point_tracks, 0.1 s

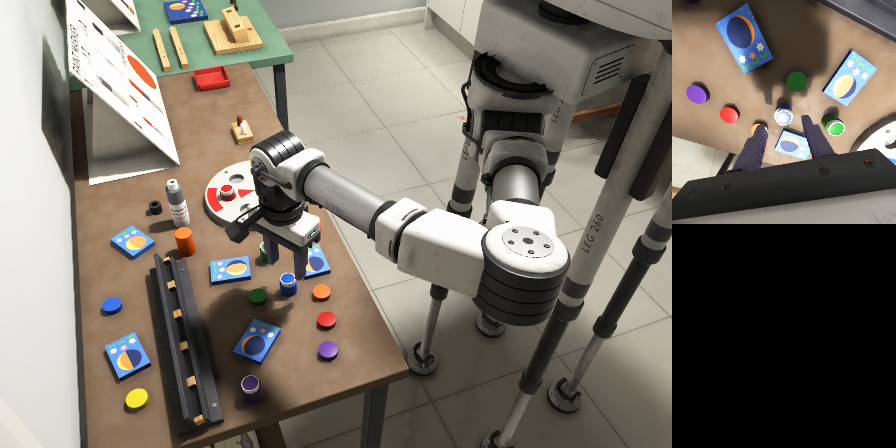R -83 69 938, -1 72 70, -82 -41 41, 48. Base. Camera 1534, 1 -72 -70
0: (282.2, 212.0, 0.854)
1: (302.0, 272.9, 0.924)
2: (270.4, 255.1, 0.952)
base: (0.000, 0.000, 0.000)

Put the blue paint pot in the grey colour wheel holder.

0: (282.5, 215.7, 0.860)
1: (302.2, 276.0, 0.930)
2: (270.8, 258.2, 0.958)
